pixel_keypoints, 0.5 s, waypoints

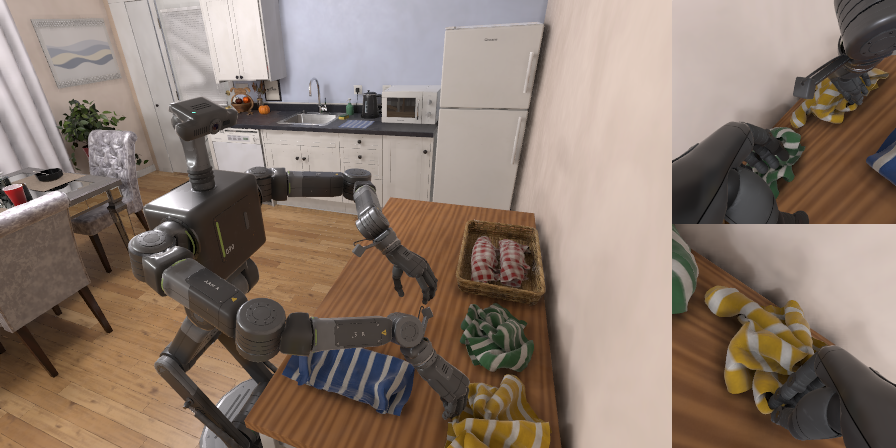R 262 411 839, 11 88 45, 84 16 -52, 0, tips 14 41 125, 22 51 126, 4 46 125, -13 47 121, -27 49 110. L 208 192 984, 20 91 38, -77 -10 64, 57, tips 15 -11 124, 21 -83 125, 4 -83 126, -12 -84 122, -28 -85 109. Base. Camera 1674, -6 -88 -48

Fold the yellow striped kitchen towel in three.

R612701493606755493615760493t504524490i497485494m500495498r500500500l500501500 L570547500562600502591611498t500501500m500500500r500500500l500500500 B500500500
